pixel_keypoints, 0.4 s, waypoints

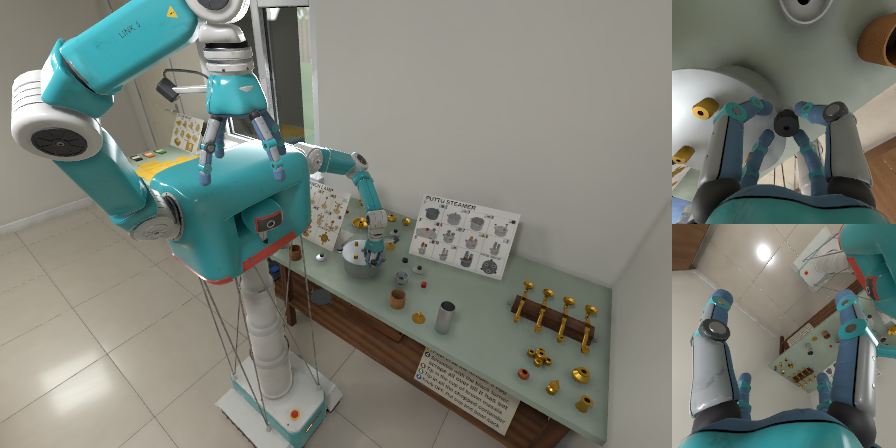R -138 -96 481, 0 83 55, 62 -44 66, 126, tips 0 -73 123, 72 0 123, 0 72 123, -72 0 123. L 160 159 1322, 1 84 55, 75 36 -55, 37, tips 0 25 123, 25 0 123, 0 -25 123, -25 0 123. Base. Camera 970, 0 -84 -55

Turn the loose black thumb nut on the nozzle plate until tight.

R396280500t500500500i500500500m500500500r500500500 L538520500544552517529556484t500500500i500500500m500500500r500500500
